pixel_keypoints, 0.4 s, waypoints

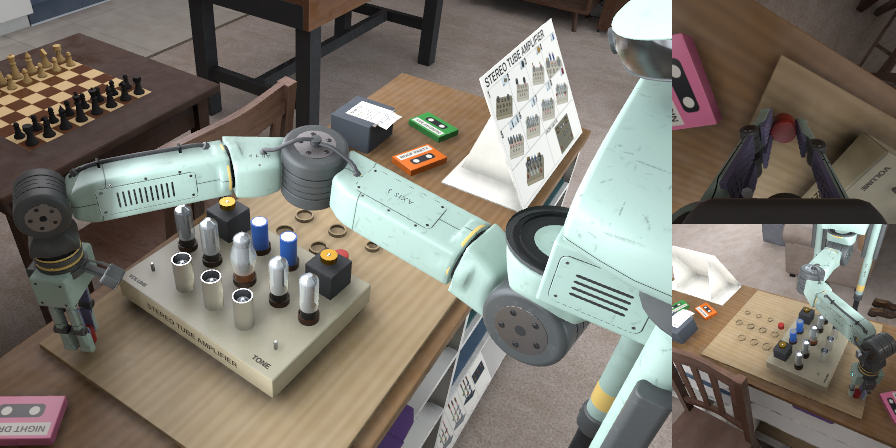R -387 164 949, -4 78 63, 12 -62 78, 28. Base. Camera 785, 4 -78 -62

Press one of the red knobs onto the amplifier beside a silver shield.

R256489502268592506277568498 B500500500
